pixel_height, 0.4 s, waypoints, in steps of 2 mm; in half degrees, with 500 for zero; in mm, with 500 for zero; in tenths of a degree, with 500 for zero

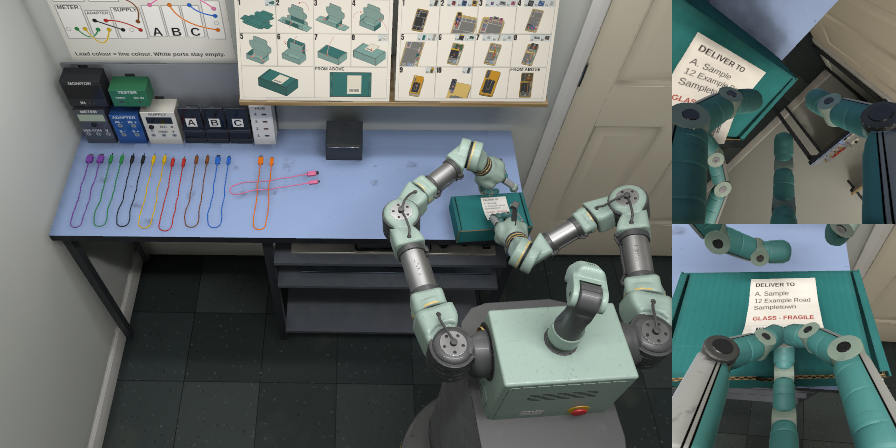R 463 1535 1086, -4 50 86, 88 43 -21, 0, tips 0 -7 147, 6 3 146, -7 4 147. L 476 1491 1174, 58 79 19, 10 -30 95, 40, tips 0 28 147, 24 -14 147, -24 -14 146. Base. Camera 2421, -1 82 57, 100 1 0

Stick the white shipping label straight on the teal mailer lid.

R500217443500500500501t500505497i492496496m509495495 L501191447500500500501t500500500i500500500m500500500 B500500500
